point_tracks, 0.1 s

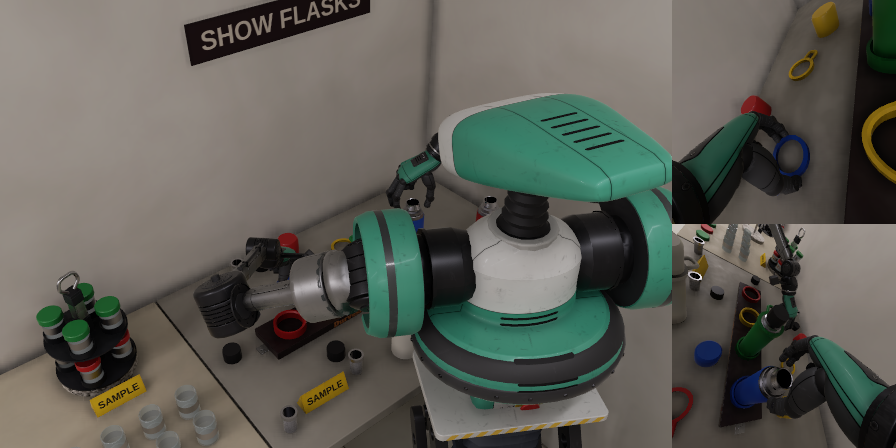R 186 -48 1583, 2 79 61, -99 11 -11, 58, tips 15 10 125, 24 83 126, 7 84 125, -10 41 66, -22 39 59. L -121 149 1651, 3 80 60, -19 60 -78, 61, tips 15 -7 124, 23 -84 125, 6 -83 125, -9 -40 59, -21 -40 53. Base. Camera 1116, -3 -80 -60
0: (414.1, 161.4, 1.510)
1: (427.0, 201.7, 1.588)
2: (395.8, 205.1, 1.579)
3: (0.015, 0.010, 0.125)
4: (0.024, 0.083, 0.126)
5: (0.007, 0.084, 0.125)
6: (-0.010, 0.041, 0.066)
7: (-0.022, 0.039, 0.059)
10: (283.2, 245.1, 1.578)
11: (283.1, 292.7, 1.620)
12: (291.0, 271.3, 1.682)
13: (0.015, -0.007, 0.124)
14: (0.023, -0.084, 0.125)
15: (0.006, -0.083, 0.125)
16: (-0.009, -0.040, 0.059)
17: (-0.021, -0.040, 0.053)
base: (0.000, 0.000, 0.000)

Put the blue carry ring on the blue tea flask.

0: (414.8, 157.1, 1.503)
1: (427.7, 197.8, 1.580)
2: (396.4, 201.3, 1.572)
7: (-0.021, 0.039, 0.058)
10: (283.3, 242.6, 1.574)
11: (284.0, 288.2, 1.621)
12: (290.4, 270.8, 1.672)
13: (0.016, -0.021, 0.123)
14: (0.023, -0.078, 0.125)
15: (0.006, -0.077, 0.124)
16: (-0.010, -0.041, 0.057)
17: (-0.021, -0.041, 0.051)
